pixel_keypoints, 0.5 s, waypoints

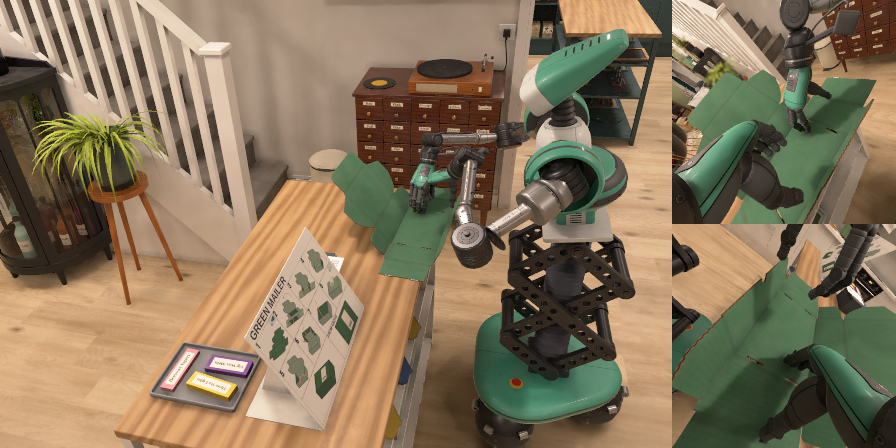R 329 -80 2023, 10 78 61, -42 59 -69, 96, tips 15 -10 124, 21 102 125, 4 104 125, -12 105 121, -28 102 103. L 346 -81 1841, 4 84 55, 69 38 -62, 66, tips 15 -5 125, 21 -86 125, 4 -85 126, -12 -83 122, -28 -89 109. Base. Camera 1884, -6 -83 -55

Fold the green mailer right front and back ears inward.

R589425501594453501584480501t499500500i500502500m499502500r500500500l499502499 L593414497602475484584452506t500515499i500482499m500480499r500479499l500486493 B500500500
